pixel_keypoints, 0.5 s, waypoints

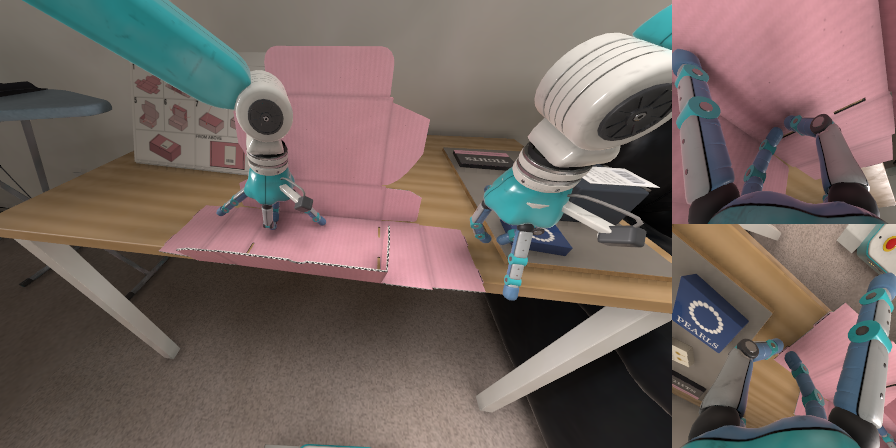R 251 22 353, 14 60 78, -96 -11 26, 7, tips 0 -10 123, 95 0 109, 0 10 123, -96 0 108. L -123 -6 443, -14 69 71, 1 72 -69, 7, tips 0 10 122, 95 0 110, 0 -11 123, -96 0 108. Base. Head 2 40. Camera 1034, 0 -77 -64

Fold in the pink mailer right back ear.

R699427535667514527645505537t500500500i502500498m500500500r500500500 L433423506435512491439488515t500515506i502500498m500499500r500500499 B500500500
